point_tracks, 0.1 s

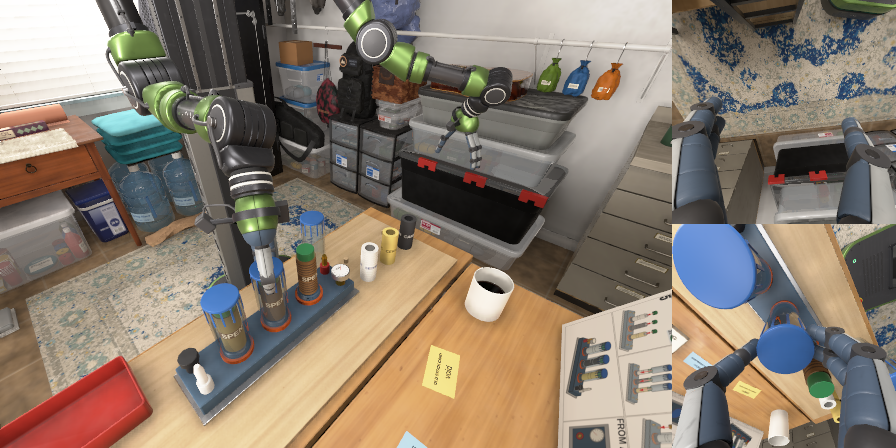R -115 82 516, 0 81 59, -28 -57 77, 47, tips 0 -32 144, 12 32 146, -12 32 146. L 392 -221 1002, 0 81 59, -55 -49 68, 126, tips 0 75 145, 12 -74 147, -12 -74 147. Base. Camera 1383, -1 -81 -59
0: (255.7, 212.8, 0.445)
1: (268.7, 286.3, 0.490)
2: (264.5, 258.7, 0.542)
3: (0.000, -0.032, 0.144)
4: (0.012, 0.032, 0.146)
5: (-0.012, 0.032, 0.146)
10: (464.1, 118.2, 0.931)
11: (437.8, 148.1, 1.051)
12: (474.3, 163.3, 0.953)
13: (0.000, 0.075, 0.145)
14: (0.012, -0.074, 0.147)
15: (-0.012, -0.074, 0.147)
base: (0.000, 0.000, 0.000)

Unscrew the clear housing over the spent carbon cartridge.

0: (255.2, 212.5, 0.445)
1: (272.3, 281.9, 0.497)
2: (261.2, 262.1, 0.534)
3: (0.000, -0.029, 0.144)
4: (0.012, 0.030, 0.146)
5: (-0.012, 0.030, 0.146)
10: (464.0, 118.1, 0.931)
11: (437.7, 148.0, 1.051)
12: (474.2, 163.2, 0.953)
